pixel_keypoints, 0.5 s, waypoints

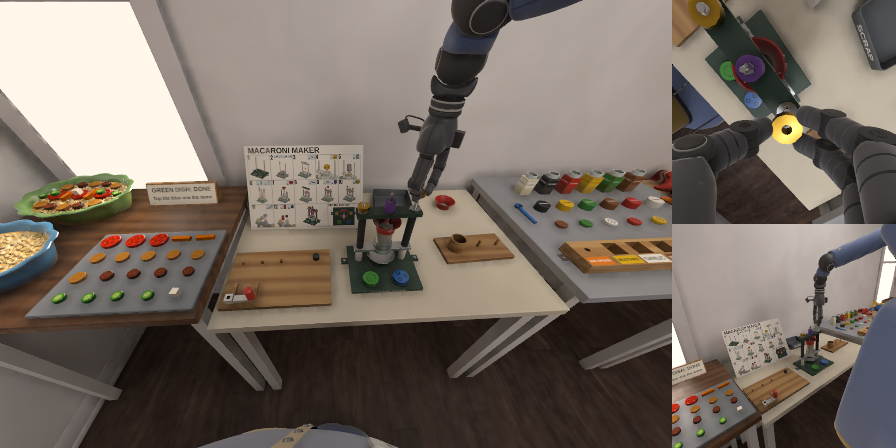R 210 -85 559, 0 74 68, 60 -54 59, 20, tips 0 -22 176, 15 21 178, -15 20 178. Head 8 42. Camera 587, 0 -74 -67

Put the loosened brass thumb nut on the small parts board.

R581376371563457404573454375t500509497i500493498m500493498
